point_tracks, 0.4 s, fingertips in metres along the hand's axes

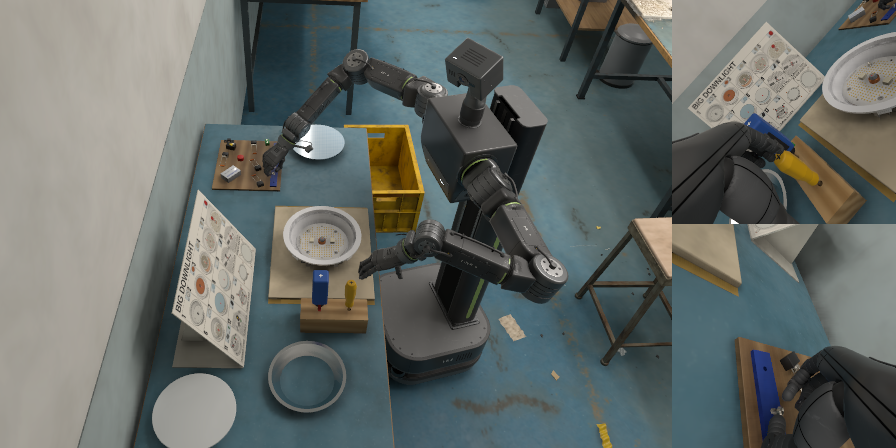R -228 -183 2064, -22 61 76, -68 47 -57, 8, tips 15 25 91, 15 54 92, 6 37 62, -9 34 56, -18 33 50. L 120 129 1502, -5 68 74, 99 15 -7, 81, tips 13 10 103, 18 -89 104, 3 -90 105, -11 -90 102, -24 -88 86. Base. Camera 1410, 5 -68 -74
0: (276.6, 148.9, 1.972)
1: (274.7, 170.7, 2.072)
2: (269.0, 174.0, 2.056)
3 thumb: (0.015, 0.025, 0.091)
4 index: (0.015, 0.054, 0.092)
5 middle: (0.006, 0.037, 0.062)
6 ring: (-0.009, 0.034, 0.056)
7 little: (-0.018, 0.033, 0.050)
10: (385.7, 242.4, 1.414)
11: (399.6, 275.0, 1.499)
12: (361.6, 269.2, 1.506)
13 thumb: (0.013, 0.010, 0.103)
14 index: (0.018, -0.089, 0.104)
15 middle: (0.003, -0.090, 0.105)
16 ring: (-0.011, -0.090, 0.102)
17 little: (-0.024, -0.088, 0.086)
base: (0.000, 0.000, 0.000)

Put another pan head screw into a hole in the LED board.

0: (276.8, 150.0, 1.977)
1: (274.9, 171.7, 2.077)
2: (269.2, 174.9, 2.061)
3 thumb: (0.015, 0.024, 0.091)
5 middle: (0.006, 0.037, 0.063)
10: (385.7, 242.4, 1.414)
11: (399.6, 275.0, 1.499)
12: (361.6, 269.1, 1.506)
